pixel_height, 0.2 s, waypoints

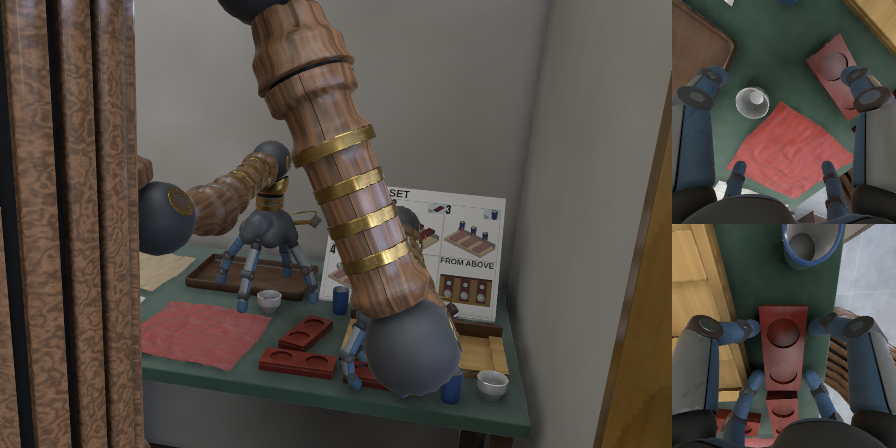R 127 596 1059, 0 100 0, -85 0 -53, 99, tips 0 -59 179, 60 0 179, 0 60 179, -60 0 178. L -118 535 1293, 0 100 0, 94 0 -34, 195, tips 0 110 179, 110 0 179, 0 -110 179, -110 0 179. Base. Camera 617, 2 28 96, 100 -6 0

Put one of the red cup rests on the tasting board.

R382372021500500500478t500512500i489500500m500489500r511500500 L265286082500500500500
